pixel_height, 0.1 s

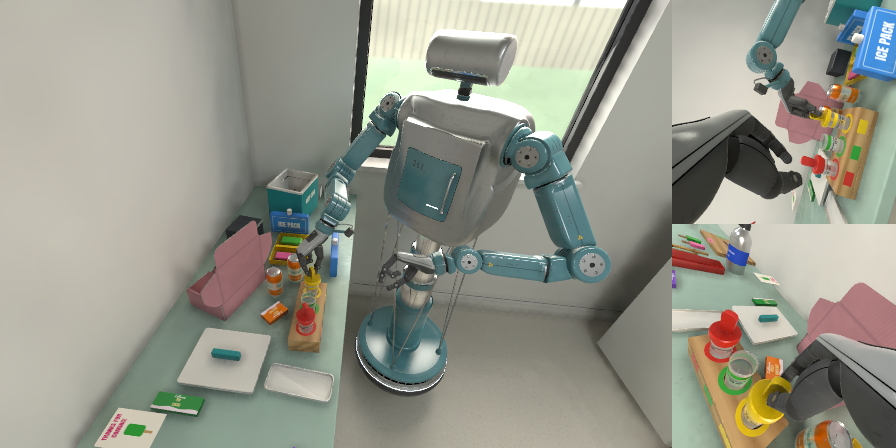R -49 692 725, 8 98 -19, -91 0 -40, 0, tips 16 35 124, 17 56 125, 7 44 63. L 170 628 624, -63 71 -30, 75 48 -45, 6, tips 15 -32 124, 16 -62 125, 6 -44 74. Base. Camera 837, 2 57 82, 100 -4 0

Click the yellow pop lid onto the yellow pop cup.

R310273137500500500500t504527488i504474487m500500500 L385282208500500500501t500500500i500500500m500501500 B500500500
